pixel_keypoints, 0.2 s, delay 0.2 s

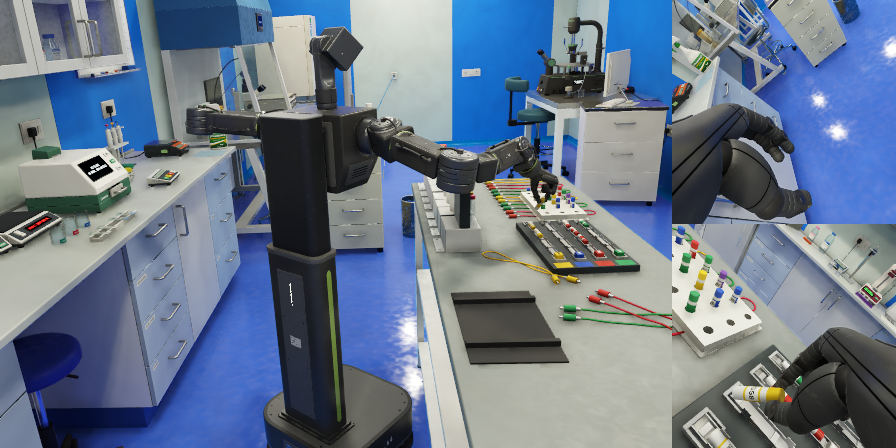R 613 -74 1675, 13 88 45, 96 -22 16, 3, tips 12 28 104, 13 50 105, 6 38 54, -9 35 48, -18 35 44. L -254 -252 2302, 6 95 32, 10 31 -94, 36, tips 13 -15 105, 20 -64 105, 6 -64 105, -8 -34 55, -18 -33 50. Base. Camera 614, -6 -95 -32

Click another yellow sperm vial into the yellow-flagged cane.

R716427415706482433712481431t502506499i501493498m500500500r500500500l500500500 L434363500t500500500m500499500r500500500l500500500 B500500500
